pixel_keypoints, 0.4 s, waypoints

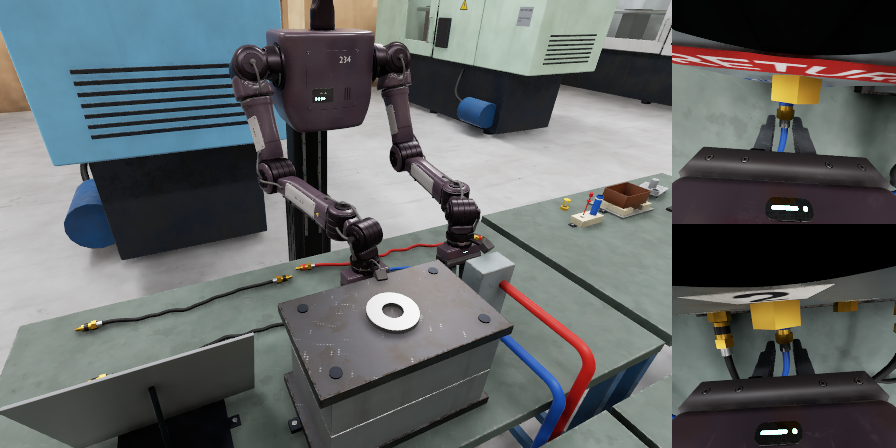R 75 218 923, 5 93 36, -91 19 -36, 24. L 330 164 1021, 6 93 35, -92 19 -35, 24. Base. Camera 1586, 1 -86 -51

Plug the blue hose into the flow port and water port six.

R518533487528596486512602486 L624494502617558501627554498 B499500500
